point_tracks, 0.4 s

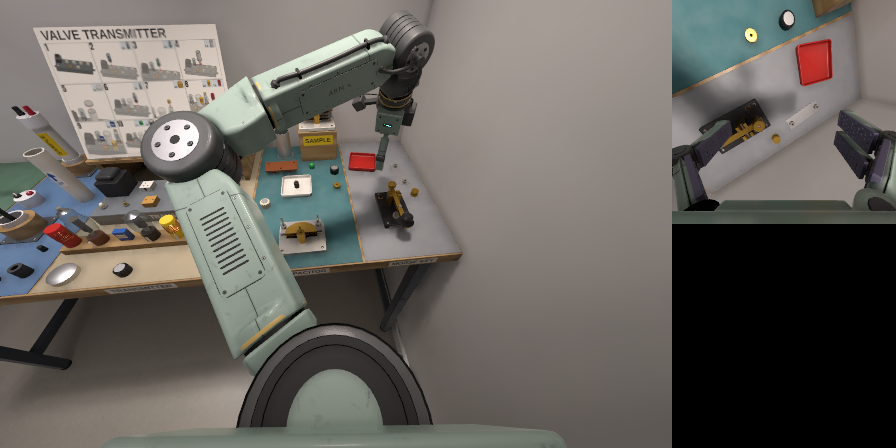R 128 -200 587, 8 34 94, 30 -90 31, 120. Base. Camera 482, 0 -64 -76
0: (391.1, 109.3, 0.475)
1: (377.5, 168.9, 0.566)
2: (390.0, 126.1, 0.608)
base: (0.000, 0.000, 0.000)

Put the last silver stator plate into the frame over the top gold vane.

0: (410.3, 115.3, 0.541)
1: (406.4, 167.7, 0.630)
2: (398.1, 127.9, 0.677)
